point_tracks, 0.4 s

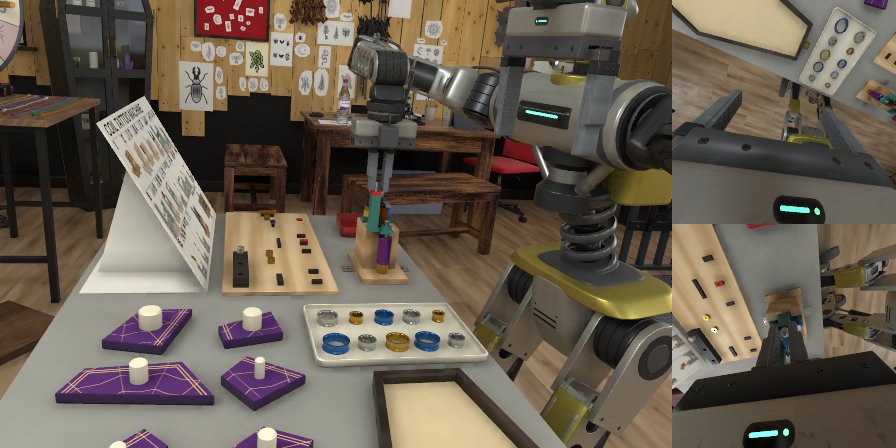R 78 -72 1011, -7 95 30, 98 1 18, 14. L 212 -94 562, -7 95 30, -35 -31 89, 110. Base. Camera 383, 7 -95 -30
0: (383.4, 119.1, 0.974)
1: (368.3, 183.9, 1.008)
2: (385.8, 184.4, 1.014)
10: (563.2, 7.6, 0.526)
11: (501.3, 122.8, 0.620)
12: (587.8, 142.8, 0.505)
base: (0.000, 0.000, 0.000)

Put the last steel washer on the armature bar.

0: (383.4, 120.4, 0.975)
1: (365.6, 185.1, 1.007)
2: (388.3, 185.7, 1.015)
